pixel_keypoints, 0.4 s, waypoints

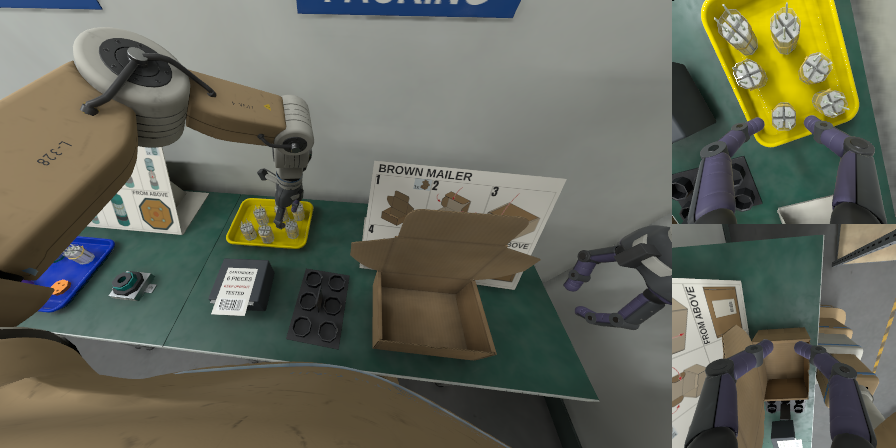R 381 114 349, 0 61 79, -21 78 -60, 24, tips 0 -21 146, 0 20 147. L -138 -22 649, -19 53 82, 40 -73 56, 46, tips 0 32 146, 0 -31 146. Base. Head 12 52. Camera 594, 0 -61 -79

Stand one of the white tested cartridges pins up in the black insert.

R832553501735586504749631497t500500500i500500500 L455461547460485542447513537t500499499i500500500 E500499
